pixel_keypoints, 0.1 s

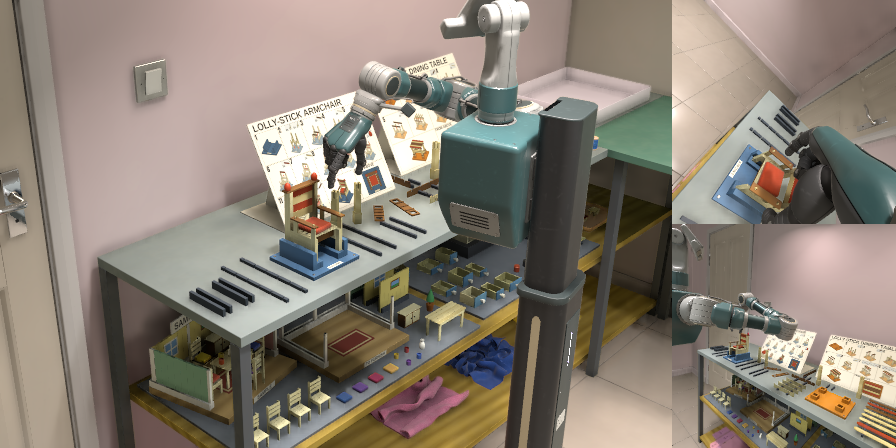R 22 -104 2128, -7 85 53, -69 35 -64, 48, tips 14 5 122, 15 93 124, 7 43 75, -10 40 66, -22 39 59. Base. Camera 1037, 1 -90 -43

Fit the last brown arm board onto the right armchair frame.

R515344496522410497499425495t502495503i500501501m500500500r500500500l500500499
